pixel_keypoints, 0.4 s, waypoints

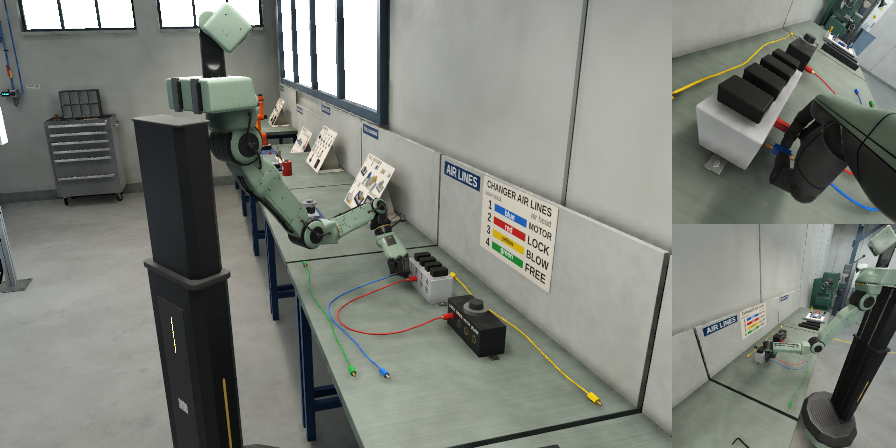R 239 189 1974, 18 92 35, 27 29 -92, 2, tips 24 40 128, 25 68 132, 8 55 75, -14 52 66. Base. Camera 848, -3 -95 -32

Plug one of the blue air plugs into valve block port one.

R563531501566574499567577504t501510496i501490494m500499500r500500501 B500500500
